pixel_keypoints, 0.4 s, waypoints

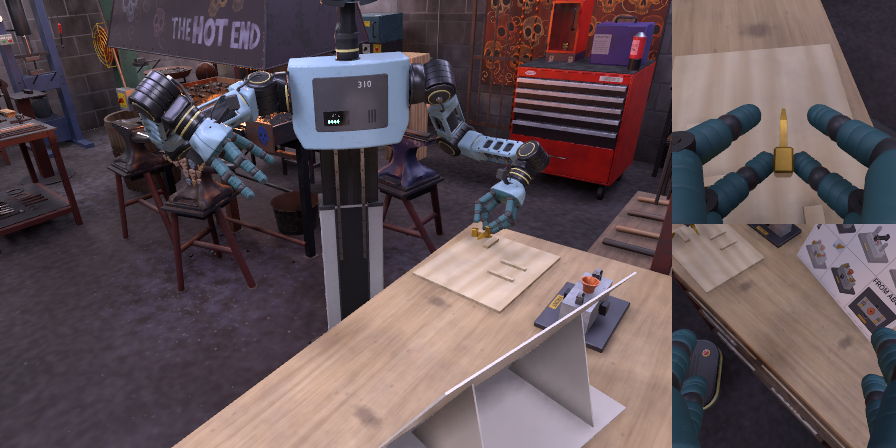R -144 -91 898, 77 59 26, 3 37 -93, 112, tips 19 -66 131, 19 66 131, -19 66 131, -19 -66 131. L 398 1 1270, -57 82 -9, -60 -34 72, 30, tips 19 23 131, 19 -23 131, -19 -13 129, -19 12 129. Base. Camera 705, -5 -89 -45

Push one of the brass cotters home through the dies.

R368364500 L673433451658497418676499434t500500500i500500501m500511495r500489495 B500500500
